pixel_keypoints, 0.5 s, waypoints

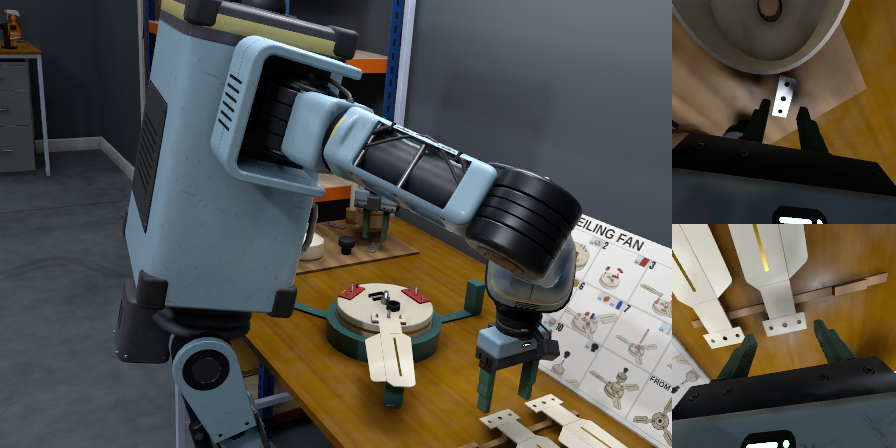R 268 275 1090, -6 94 33, -86 11 -49, 77. L 101 28 1786, -6 94 33, 94 16 -30, 37. Base. Camera 668, 6 -94 -34

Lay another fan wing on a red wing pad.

R673683510684768511640793510 L541449500 B500500500
